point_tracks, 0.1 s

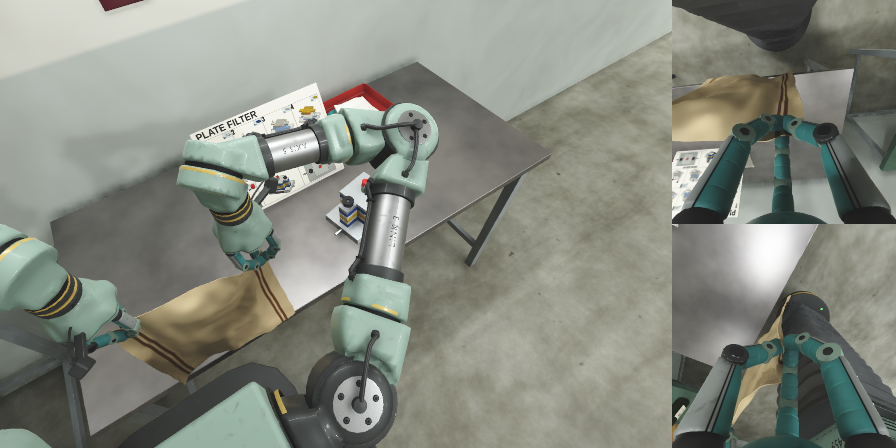R -146 63 644, 5 56 83, 54 68 -49, 1, tips 0 -8 145, 10 1 146, 4 7 142. L -353 179 578, 5 56 83, -55 71 -44, 0, tips 0 5 147, 5 -3 147, -9 -8 146. Base. Camera 913, -5 -57 -82
0: (238.4, 220.8, 0.545)
1: (254.0, 252.9, 0.649)
2: (259.0, 261.4, 0.639)
3: (0.000, -0.008, 0.145)
4: (0.010, 0.001, 0.146)
5: (0.004, 0.007, 0.142)
10: (74.3, 304.7, 0.478)
11: (117.8, 335.8, 0.573)
12: (127.7, 325.7, 0.582)
13: (0.000, 0.005, 0.147)
14: (0.005, -0.003, 0.147)
15: (-0.009, -0.008, 0.146)
base: (0.000, 0.000, 0.000)

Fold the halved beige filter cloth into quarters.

0: (238.3, 213.0, 0.562)
1: (249.4, 239.4, 0.675)
2: (263.1, 262.3, 0.645)
3: (0.000, 0.020, 0.124)
4: (-0.027, -0.016, 0.111)
5: (0.030, -0.017, 0.111)
10: (79.4, 292.5, 0.494)
11: (109.2, 337.5, 0.578)
12: (141.1, 305.4, 0.607)
13: (0.000, -0.026, 0.122)
14: (-0.032, 0.018, 0.108)
15: (0.026, 0.015, 0.112)
base: (0.002, -0.001, -0.001)
